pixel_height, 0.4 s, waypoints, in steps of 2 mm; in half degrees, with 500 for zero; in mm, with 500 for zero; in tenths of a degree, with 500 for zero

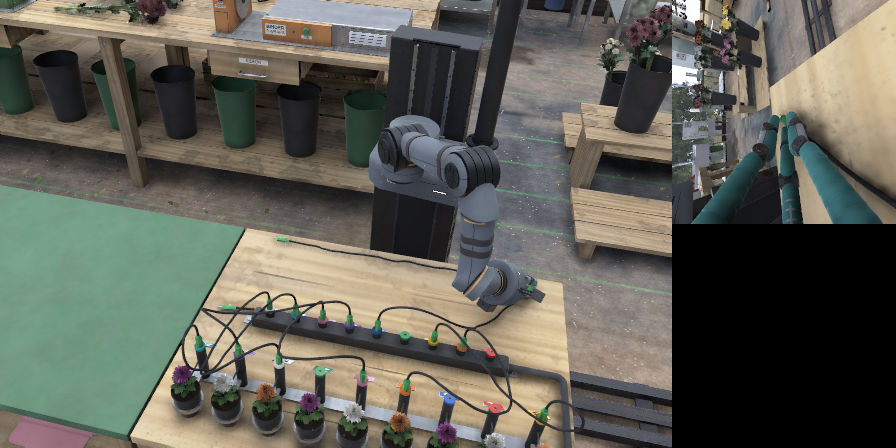R 500 1041 1041, 66 57 49, 29 41 -86, 14. Base. Camera 1861, 1 63 78, 100 -2 0

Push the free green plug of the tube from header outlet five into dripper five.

R526286461466489535486
